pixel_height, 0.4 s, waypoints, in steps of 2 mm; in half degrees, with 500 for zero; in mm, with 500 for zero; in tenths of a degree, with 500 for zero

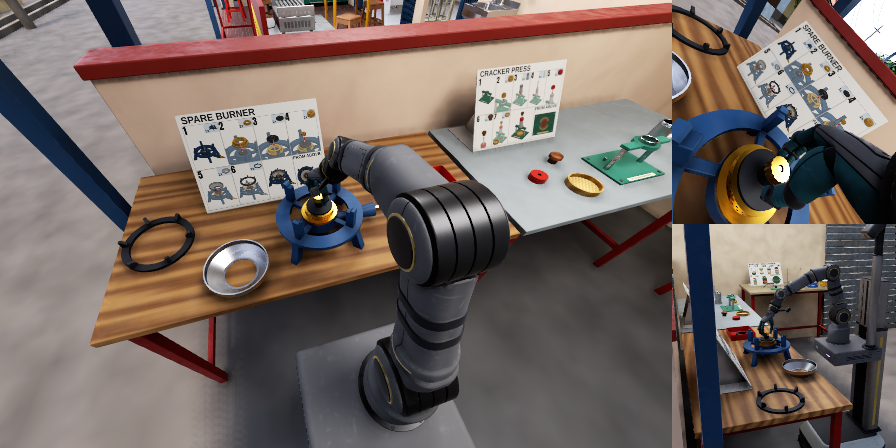R -46 495 508, 2 100 -1, -59 2 81, 37, tips 12 14 105, 18 64 105, 4 64 105. Base. Camera 1456, 0 77 64, 100 0 0

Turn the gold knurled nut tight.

R317195482500387503500t500500500i500500500m500500500 B500500500
